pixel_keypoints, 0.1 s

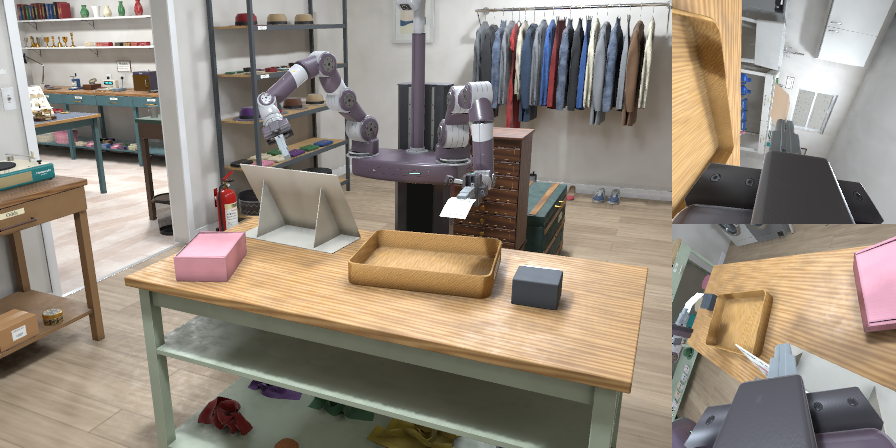R -168 -233 2148, 33 85 -41, -92 39 8, 0. L 376 -76 1892, -47 31 -83, -5 -94 -33, 0. Base. Camera 1514, -2 -96 -30

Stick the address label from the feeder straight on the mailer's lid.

R439354500453393500446398500 L620435509608447510608452509 B500500500
